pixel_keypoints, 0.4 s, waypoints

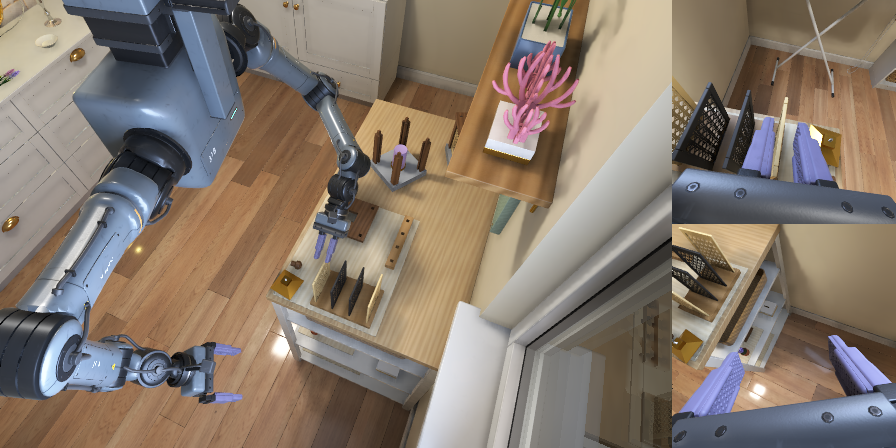R -238 350 946, 64 33 70, 15 84 -53, 94. L -38 94 1182, -28 95 16, -93 -31 22, 24. Base. Camera 2045, -2 -54 -84

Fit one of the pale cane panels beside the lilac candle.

R352716501397686501398760501 L497493495478547496492555495 B500500500
